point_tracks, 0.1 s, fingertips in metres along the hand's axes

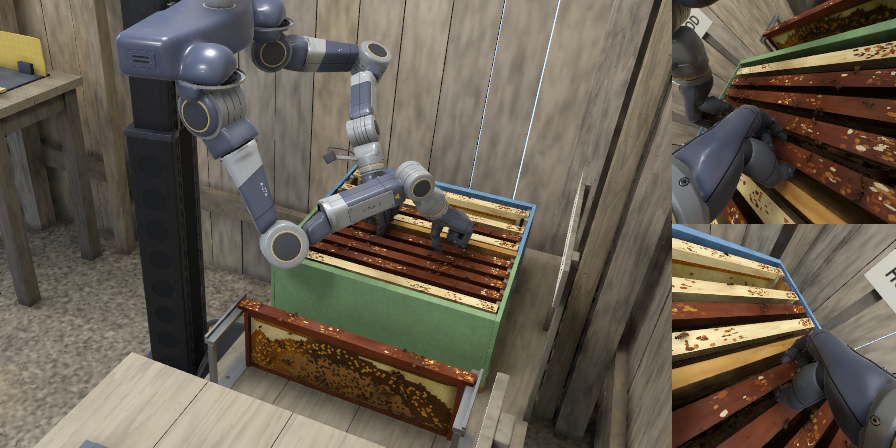R 260 57 1495, -4 83 56, 95 -14 26, 19, tips 10 24 123, 16 72 125, 7 45 63, -10 42 57, -22 42 51. L 91 14 1549, -5 85 53, -45 -49 75, 20, tips 10 -23 123, 16 -70 125, 6 -44 67, -10 -40 60, -21 -39 54. Base. Camera 983, 6 -85 -52
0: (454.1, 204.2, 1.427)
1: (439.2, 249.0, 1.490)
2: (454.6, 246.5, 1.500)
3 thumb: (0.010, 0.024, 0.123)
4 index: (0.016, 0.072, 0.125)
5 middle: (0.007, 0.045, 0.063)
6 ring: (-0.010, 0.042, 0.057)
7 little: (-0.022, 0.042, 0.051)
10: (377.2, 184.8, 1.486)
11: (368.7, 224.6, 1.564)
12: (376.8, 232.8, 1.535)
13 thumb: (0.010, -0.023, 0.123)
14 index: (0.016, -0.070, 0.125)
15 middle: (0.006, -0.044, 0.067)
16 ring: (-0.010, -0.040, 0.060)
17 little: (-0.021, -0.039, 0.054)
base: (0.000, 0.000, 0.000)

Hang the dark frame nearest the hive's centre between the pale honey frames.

0: (454.3, 203.7, 1.428)
1: (442.0, 248.1, 1.492)
2: (451.4, 246.7, 1.498)
3 thumb: (0.023, 0.048, 0.116)
4 index: (0.018, 0.046, 0.117)
6 ring: (-0.010, 0.043, 0.056)
7 little: (-0.022, 0.042, 0.052)
10: (377.8, 184.1, 1.487)
11: (370.7, 225.4, 1.560)
12: (375.9, 230.5, 1.541)
13 thumb: (0.021, -0.049, 0.116)
14 index: (0.018, -0.046, 0.117)
15 middle: (0.006, -0.044, 0.065)
16 ring: (-0.010, -0.041, 0.057)
17 little: (-0.021, -0.040, 0.053)
